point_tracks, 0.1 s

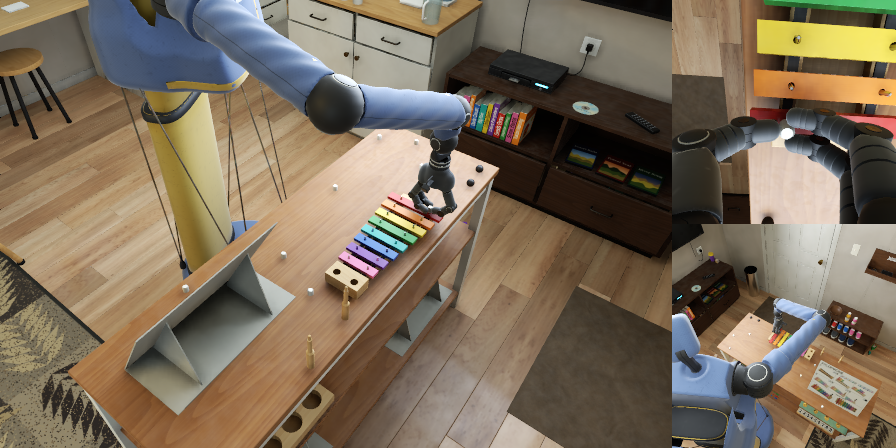R 294 -41 1593, -1 72 69, -79 -43 43, 4, tips 0 -15 158, 15 12 160, -15 12 160. Base. Camera 1131, 1 -72 -70
0: (435.2, 179.6, 1.510)
1: (433.0, 211.5, 1.588)
2: (426.1, 208.2, 1.598)
3: (0.000, -0.015, 0.158)
4: (0.015, 0.012, 0.160)
5: (-0.015, 0.012, 0.160)
base: (0.000, 0.000, 0.000)

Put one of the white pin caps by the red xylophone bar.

0: (435.3, 180.5, 1.512)
1: (432.7, 212.1, 1.591)
2: (426.8, 209.2, 1.600)
3: (0.000, -0.014, 0.158)
4: (0.015, 0.010, 0.160)
5: (-0.015, 0.011, 0.160)
